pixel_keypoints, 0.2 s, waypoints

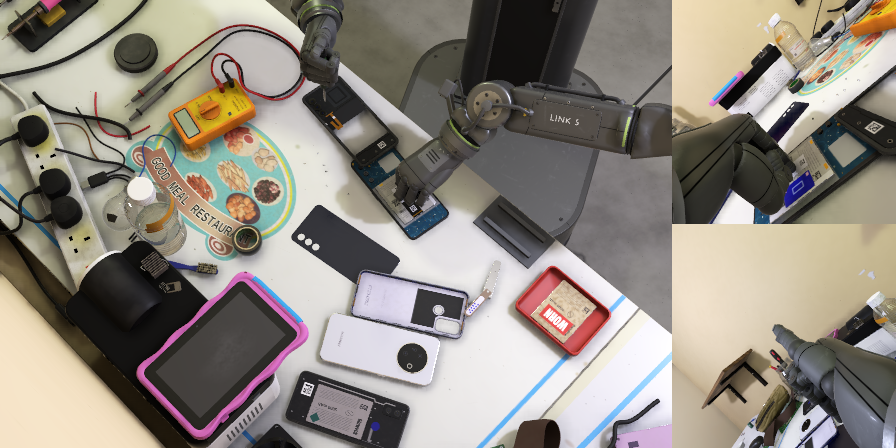R 22 -203 1337, 70 59 -39, -71 59 -39, 0, tips 59 78 67, 19 36 49, 5 34 43, -10 34 39, -23 30 41. L 107 -49 1497, -20 52 83, 79 -42 45, 0, tips 18 -37 68, 14 -40 105, 5 -37 62, -9 -34 56, -19 -33 51. Base. Camera 1380, -3 -39 -92

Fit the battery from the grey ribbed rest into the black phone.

R454214500519275500509286500t495503500i499501498m500502501r500501500l500501499 L588385500573448501563457501t500499500i500501499m500500501r500500501l500500500 B500500500
